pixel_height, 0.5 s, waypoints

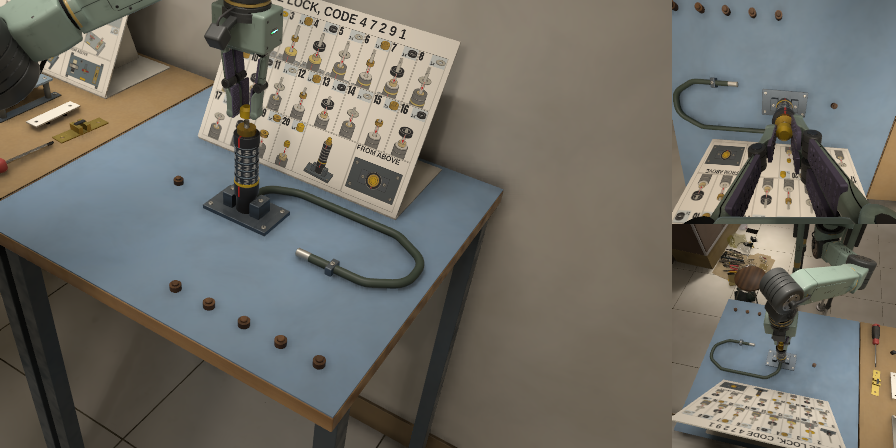R -91 481 896, 0 100 -1, -89 0 45, 18. Base. Camera 679, 5 61 79, 100 -8 0

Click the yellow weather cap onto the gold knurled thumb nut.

R246114179501499500494 B500500500
